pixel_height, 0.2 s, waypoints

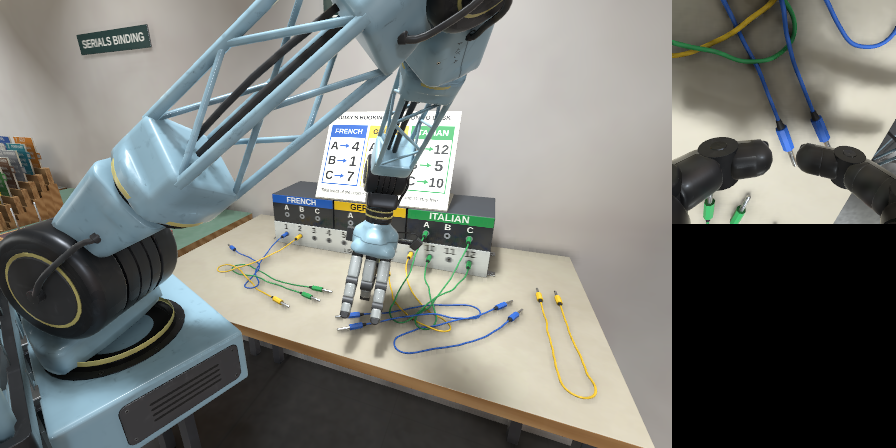R 62 431 670, -13 99 -7, -21 -10 -97, 16, tips 0 -21 158, 30 123 159, 0 19 160, -30 123 159. Base. Camera 501, -1 36 93, 100 2 0

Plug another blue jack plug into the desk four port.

R370300044506499499499t500500500i500503497m500501500r500502498 B500500500
